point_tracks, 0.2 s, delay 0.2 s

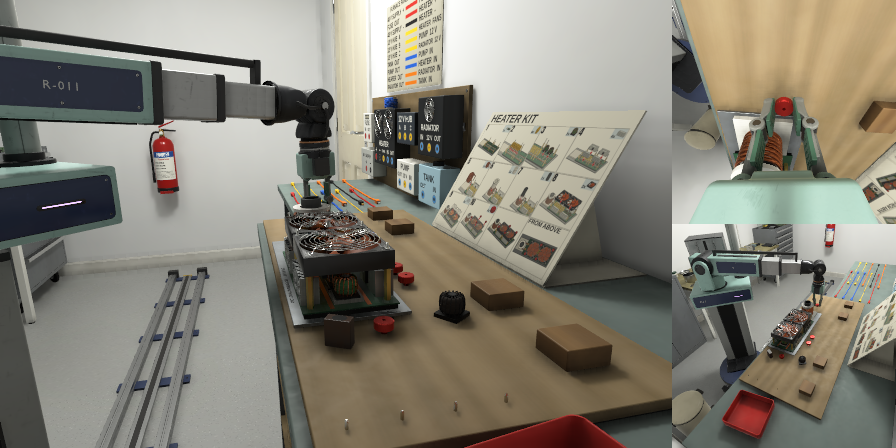R -38 -21 989, 5 97 25, 94 -13 32, 23. Base. Camera 276, -3 -97 -24
0: (314.3, 158.2, 0.959)
1: (308.3, 214.6, 0.982)
2: (327.0, 212.2, 0.995)
base: (0.000, 0.000, 0.000)

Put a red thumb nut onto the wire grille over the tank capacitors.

0: (310.6, 111.8, 0.884)
1: (313.4, 174.2, 0.905)
2: (323.0, 170.6, 0.932)
